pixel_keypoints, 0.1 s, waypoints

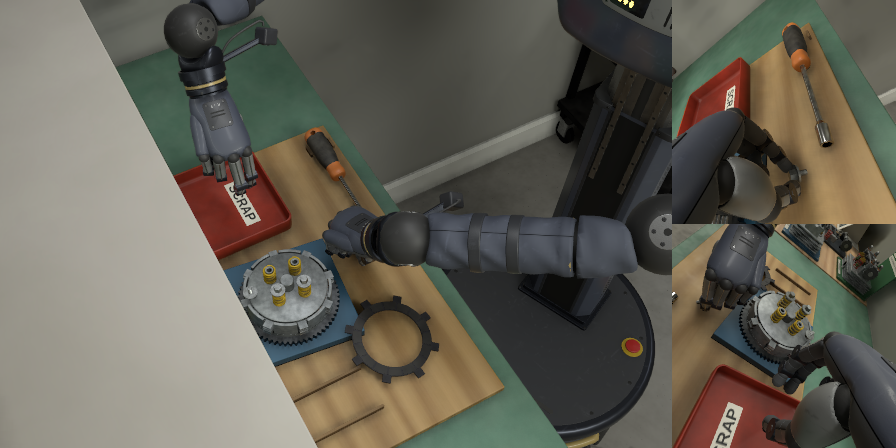R -146 -78 1248, 0 57 82, 36 77 -53, 29, tips 15 25 125, 23 68 125, 6 69 126, -10 40 66, -22 39 59. L 35 46 1290, -2 54 84, 63 67 -41, 1, tips 15 -36 124, 16 -60 125, 7 -43 69, -9 -41 61, -21 -40 55. Base. Camera 1117, 0 -57 -82

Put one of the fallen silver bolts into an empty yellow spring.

R394341500397403501407441499t500500500i500499501m500500500r500500500l500500500 L525478497525546498518535497t500499500i500501500m500500500r500500500l500500500 B500500500
